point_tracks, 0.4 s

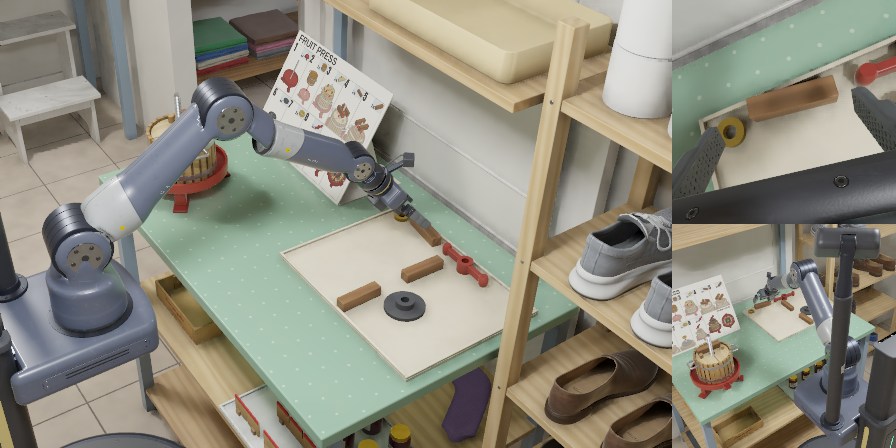R 169 -32 2009, 58 44 69, 45 53 -72, 110. Base. Camera 2093, 2 -81 -59
0: (380.9, 183.9, 1.926)
1: (395.7, 194.2, 2.055)
2: (425.0, 223.9, 1.962)
base: (0.000, 0.000, 0.000)

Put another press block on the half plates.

0: (384.5, 188.5, 1.936)
1: (399.4, 198.6, 2.064)
2: (428.3, 228.5, 1.971)
